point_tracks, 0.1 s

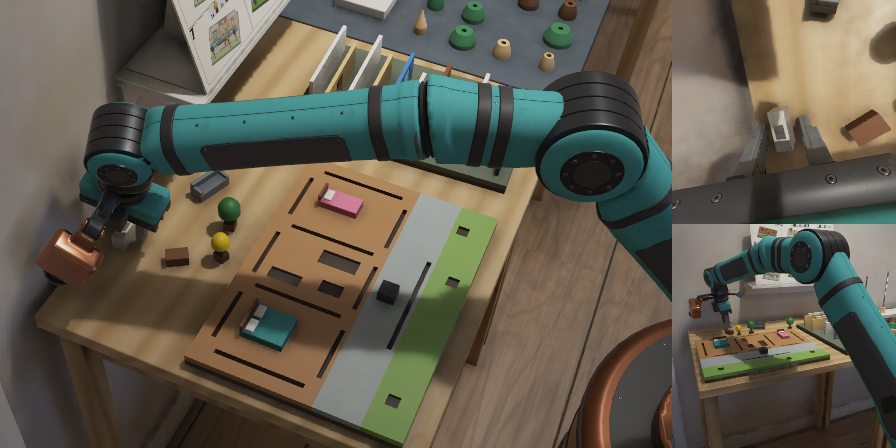R -296 6 1364, -17 46 87, 92 39 -3, 36. Camera 1830, 5 -66 -75
0: (123.9, 185.7, 1.259)
1: (107.5, 219.7, 1.365)
2: (143.8, 235.2, 1.363)

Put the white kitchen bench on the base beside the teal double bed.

0: (124.4, 185.9, 1.260)
1: (119.6, 224.8, 1.365)
2: (132.7, 230.4, 1.364)
